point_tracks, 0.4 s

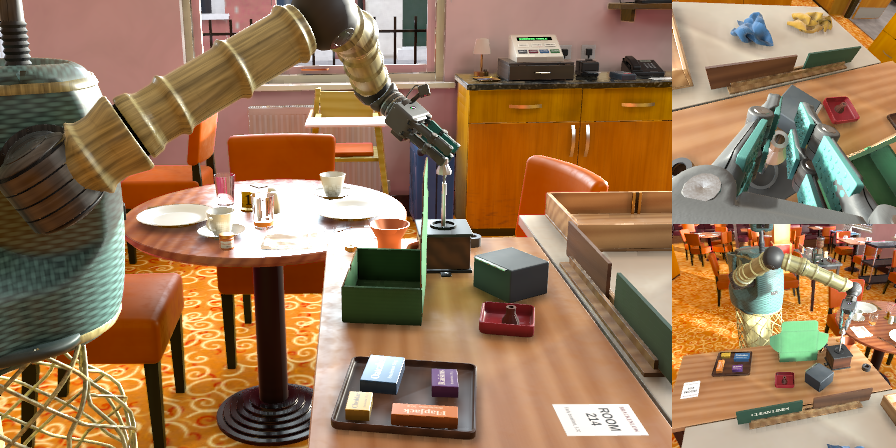R 238 -160 1709, 67 67 -33, -62 25 -74, 17. Base. Camera 1408, -2 -96 -29
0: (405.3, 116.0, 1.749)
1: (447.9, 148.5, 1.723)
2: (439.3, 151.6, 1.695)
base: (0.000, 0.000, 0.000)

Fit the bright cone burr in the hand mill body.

0: (405.4, 127.9, 1.756)
1: (446.6, 160.9, 1.727)
2: (440.5, 163.2, 1.707)
